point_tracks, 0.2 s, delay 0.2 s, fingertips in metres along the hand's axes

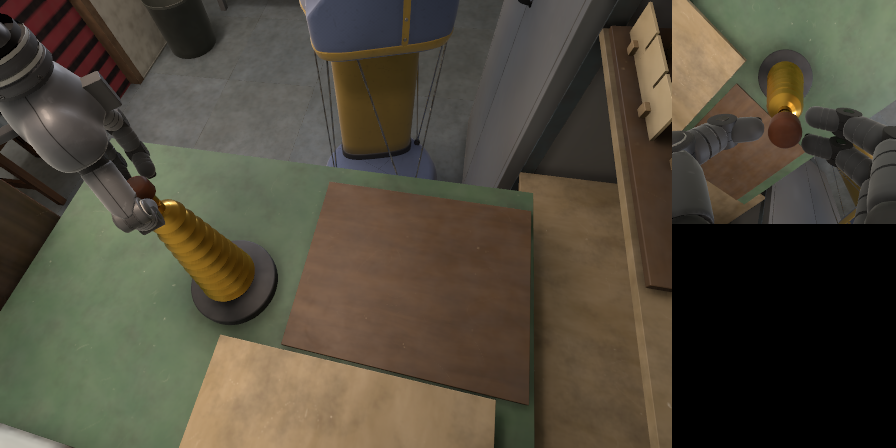R -233 -36 449, 11 47 88, -50 -73 46, 37, tips 0 -31 158, 15 29 160, -15 29 160. Base. Camera 1624, -10 -47 -88
0: (71.0, 124.8, 0.344)
1: (150.3, 210.8, 0.436)
2: (138.0, 178.0, 0.462)
3 thumb: (0.000, -0.031, 0.158)
4 index: (0.015, 0.029, 0.160)
5 middle: (-0.015, 0.029, 0.160)
base: (0.000, 0.000, 0.000)

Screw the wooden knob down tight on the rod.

0: (71.9, 124.0, 0.345)
1: (160.1, 196.5, 0.444)
2: (129.5, 190.4, 0.455)
3 thumb: (0.000, -0.024, 0.158)
4 index: (0.015, 0.023, 0.160)
5 middle: (-0.015, 0.023, 0.160)
